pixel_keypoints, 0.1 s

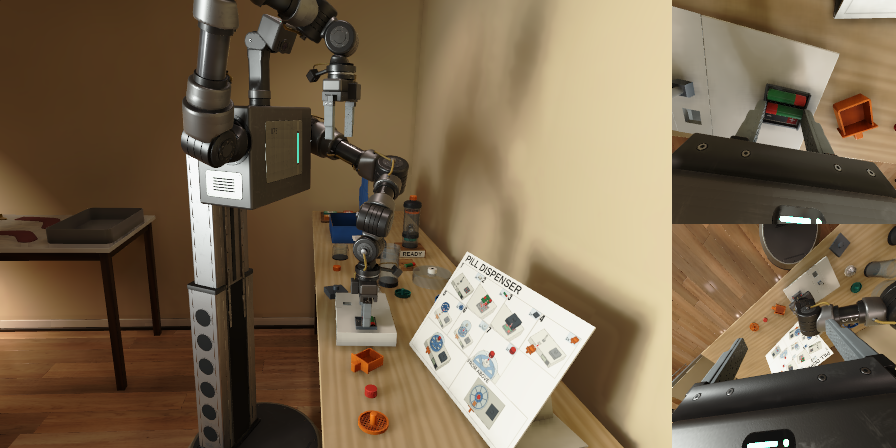R 9 -219 1025, -2 96 26, 39 -24 89, 110. L 83 262 1195, -2 96 26, 1 26 -96, 49. Base. Camera 630, 2 -96 -26

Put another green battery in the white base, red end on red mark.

L530578500529648495527628504 B500500500
